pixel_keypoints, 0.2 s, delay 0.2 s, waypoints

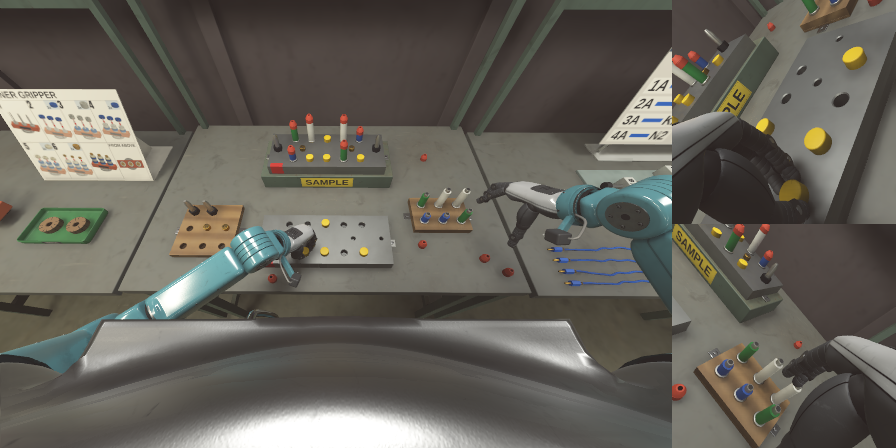R 367 -10 508, 0 50 87, -20 -85 49, 96, tips 15 -12 123, 23 106 124, 6 106 125. L -88 76 632, -1 51 86, -51 74 -44, 15, tips 15 -32 124, 23 -62 125, 5 -63 124. Base. Head 0 60. Camera 636, 0 -50 -86

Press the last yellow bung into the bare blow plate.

R701440501675525501646461501t500500500i499500500m500500500 L462508501465543504470535496t500500500i500499500m500500500 B500500500
